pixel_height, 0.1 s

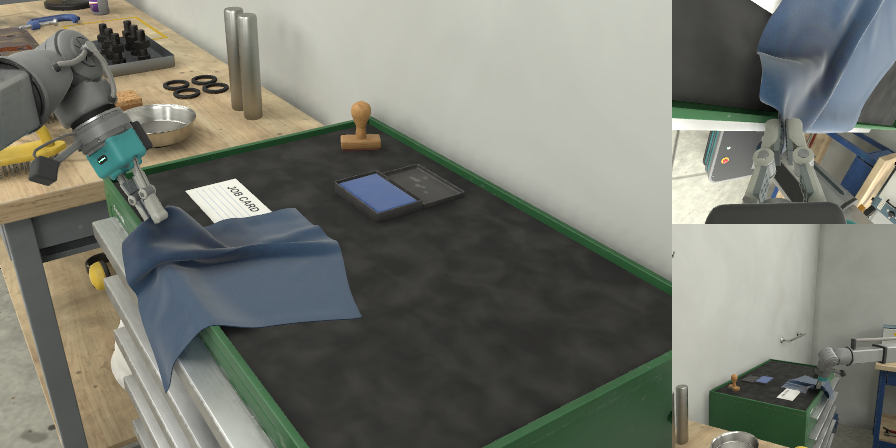R -219 402 742, 49 82 -29, 71 -57 -42, 2. Camera 448, 0 49 87, 100 1 0

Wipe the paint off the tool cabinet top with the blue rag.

R153214045500500500526
